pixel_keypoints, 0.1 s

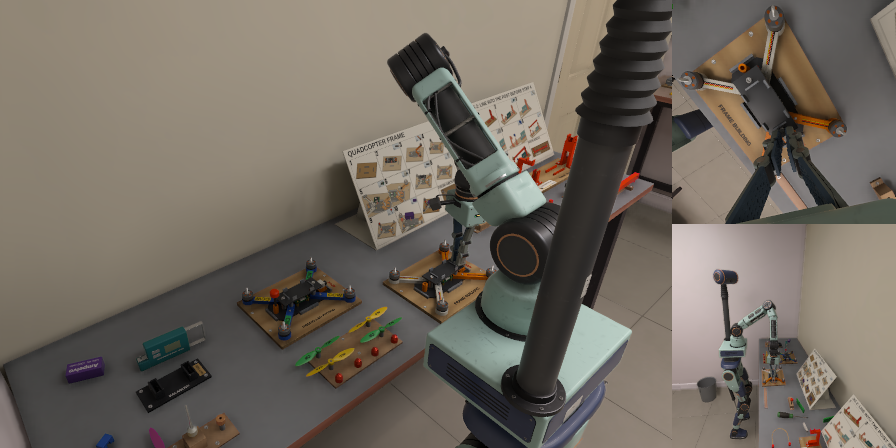R 324 86 1310, 1 85 53, -38 -48 79, 9. Base. Camera 833, -1 -85 -53

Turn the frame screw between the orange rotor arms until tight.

R626489501626551500615542502 B500500500
